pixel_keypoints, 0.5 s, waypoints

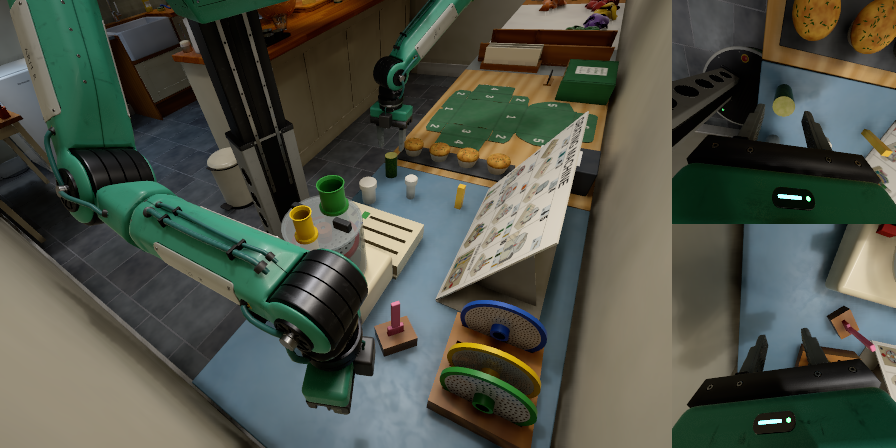R 12 218 434, 13 71 69, 17 -70 69, 50. L 169 -242 964, 13 71 69, 84 29 -46, 55. Base. Camera 628, -13 -71 -69

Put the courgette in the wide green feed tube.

L554343527
